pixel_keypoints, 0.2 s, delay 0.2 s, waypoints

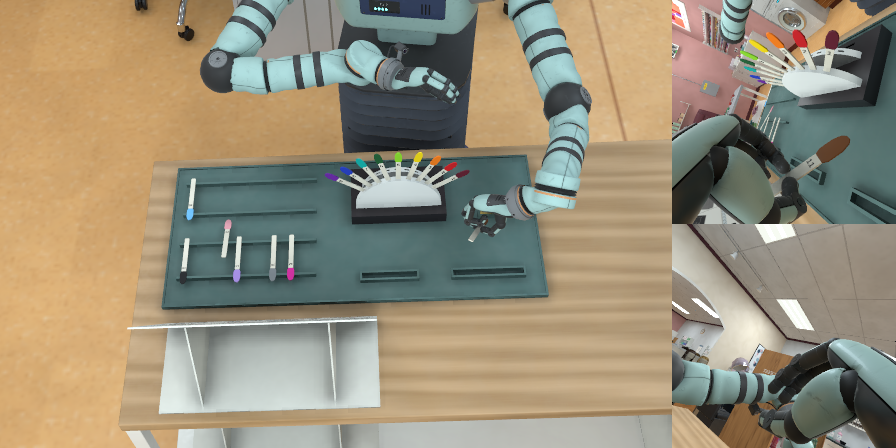R 225 -248 1795, 82 55 15, 23 -8 -97, 15, tips 13 25 104, 20 53 105, 5 54 105. L 271 13 1757, -21 70 68, 88 43 -18, 1, tips 14 -29 90, 15 -47 91, 5 -37 56. Base. Camera 1605, -6 -57 -82

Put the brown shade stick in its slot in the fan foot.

R558228503607280496615263496t500500500i500500500m500501501 L655356492638430493631428490t501497498i500503499m500500501 B501500500
